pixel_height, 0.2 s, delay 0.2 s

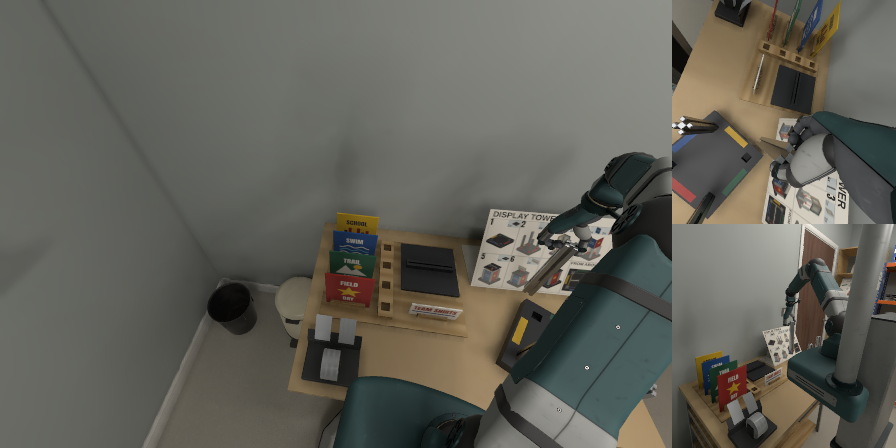R 607 583 398, 47 80 -37, -63 60 49, 17, tips 17 39 122, 23 69 93, 5 72 98. Base. Head 18 50. Camera 937, 0 77 64, 100 0 0

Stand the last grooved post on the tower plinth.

R580275286500504500485t501510497i500499500m500499500 B500500500
